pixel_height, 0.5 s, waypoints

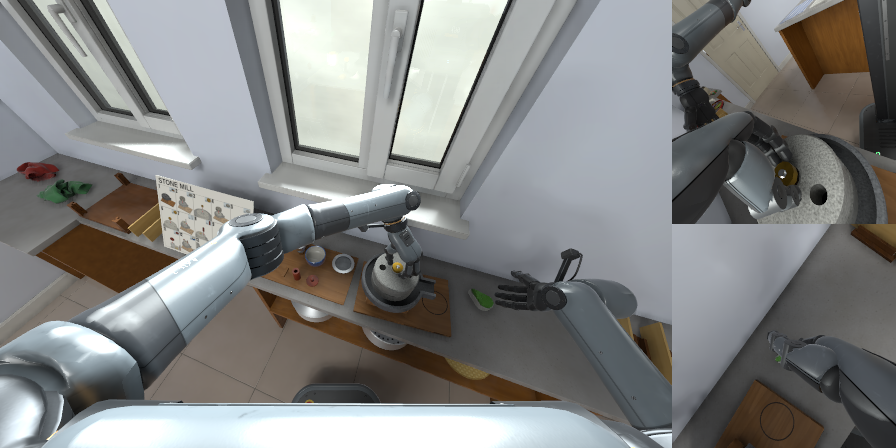R 456 604 278, -64 58 50, 68 73 1, 9, tips 71 87 86, 30 109 119, 6 116 126, -18 110 120. L 183 594 329, -2 100 -2, -66 0 75, 33, tips 16 -21 123, 26 -69 124, 6 -73 125, -13 -42 57. Base. Head 0 50. Camera 783, 0 77 64, 100 0 0

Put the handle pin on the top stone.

R494284180500500500499t500500500i500499500m500500500r500499500 L399262206500500500512t500506501i501491500m500495500r500502508 B500500501 E501500
